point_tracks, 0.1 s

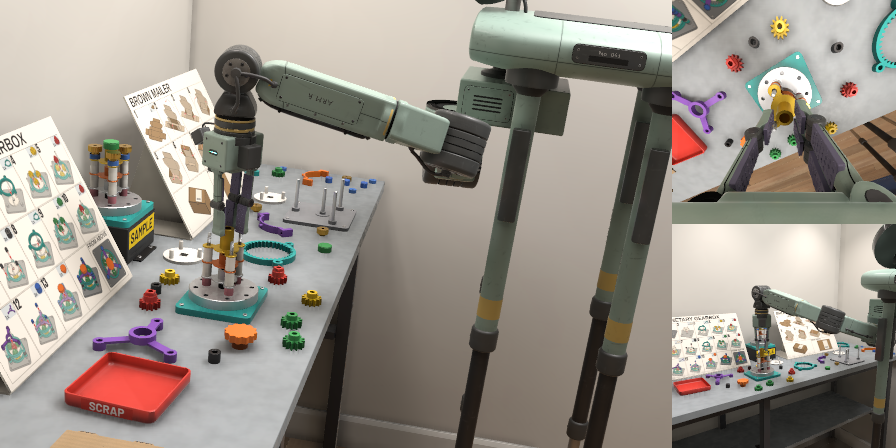R -173 -3 1418, -11 94 31, 62 -18 76, 26. Base. Camera 600, 10 -94 -31
0: (232.1, 148.4, 1.381)
1: (216.5, 223.7, 1.400)
2: (237.0, 218.5, 1.435)
base: (0.000, 0.000, 0.000)

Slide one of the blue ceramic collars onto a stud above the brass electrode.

0: (234.7, 128.6, 1.374)
1: (218.7, 204.3, 1.395)
2: (239.8, 199.8, 1.429)
